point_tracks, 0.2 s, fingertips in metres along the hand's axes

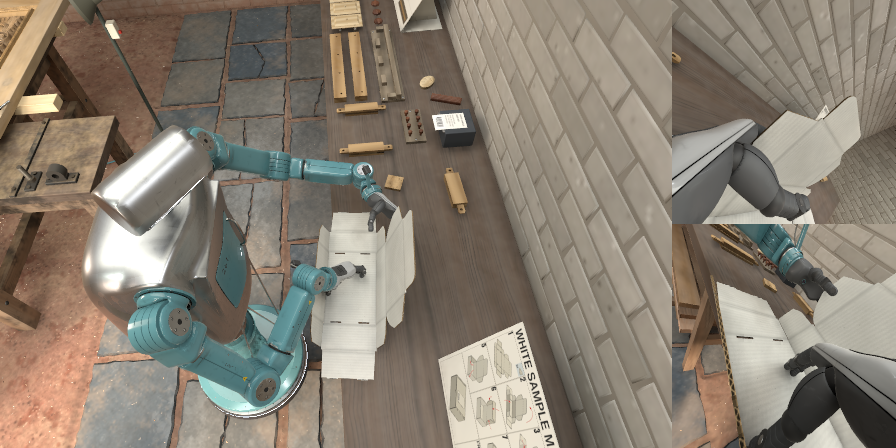R 24 178 1322, 7 51 85, 82 -51 24, 96, tips 16 -9 123, 21 106 124, 4 106 126. L 140 23 1269, -25 77 -58, -94 -33 -3, 60, tips 15 -9 124, 21 -84 126, 4 -85 125. Base. Camera 2058, -6 -55 -83
0: (340.4, 264.7, 1.220)
1: (327.0, 292.3, 1.308)
2: (358.4, 271.4, 1.336)
3 thumb: (0.016, -0.009, 0.123)
4 index: (0.021, 0.106, 0.124)
5 middle: (0.004, 0.106, 0.126)
10: (390.1, 200.3, 1.339)
11: (370.0, 226.5, 1.268)
12: (396.0, 235.5, 1.270)
13 thumb: (0.015, -0.009, 0.124)
14 index: (0.021, -0.084, 0.126)
15 middle: (0.004, -0.085, 0.125)
base: (0.000, 0.000, 0.000)

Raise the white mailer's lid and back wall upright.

0: (340.9, 266.5, 1.227)
1: (327.2, 294.1, 1.315)
2: (358.5, 273.4, 1.343)
3 thumb: (0.014, -0.007, 0.123)
5 middle: (0.004, 0.109, 0.126)
10: (383.4, 197.5, 1.330)
11: (361.4, 225.8, 1.270)
12: (387.7, 232.9, 1.262)
14 index: (0.022, -0.081, 0.126)
